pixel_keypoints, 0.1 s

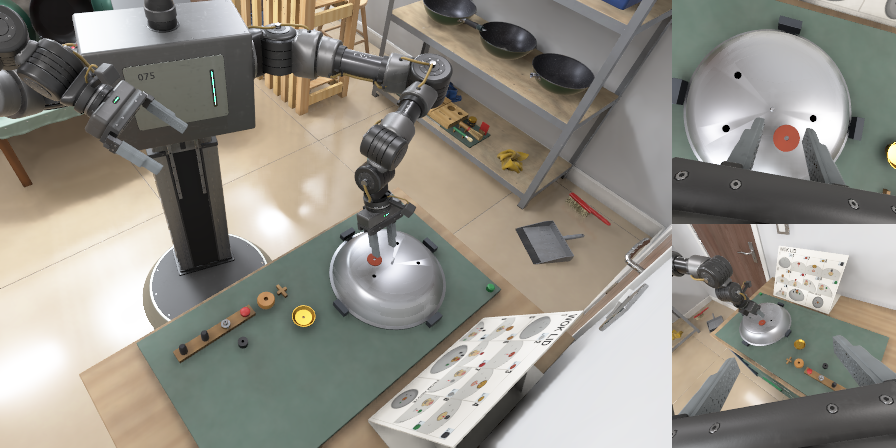R -303 -142 833, 76 51 40, -14 73 -67, 110. L 122 58 1176, 16 83 53, -77 44 -46, 46. Base. Camera 1904, 10 -63 -77

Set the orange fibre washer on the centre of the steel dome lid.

R269320500 L545481492532545503554526505 B500500500
